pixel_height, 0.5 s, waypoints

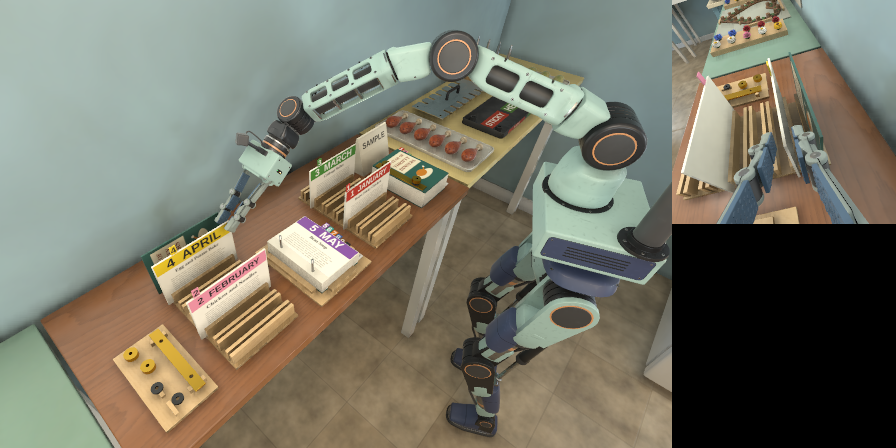R -229 610 646, -53 62 -58, -74 0 67, 24. Base. Camera 744, 2 69 72, 100 -2 0

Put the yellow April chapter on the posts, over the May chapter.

R227221127499501500476 B500500500
